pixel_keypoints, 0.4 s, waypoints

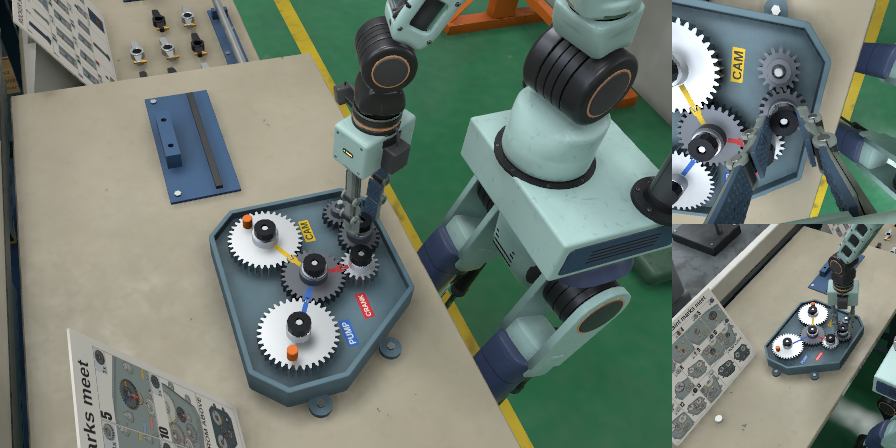R 39 -16 980, -7 65 76, 71 -50 49, 32. Base. Camera 828, 7 -65 -75

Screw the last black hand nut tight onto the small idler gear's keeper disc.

R534395500516492503534473497
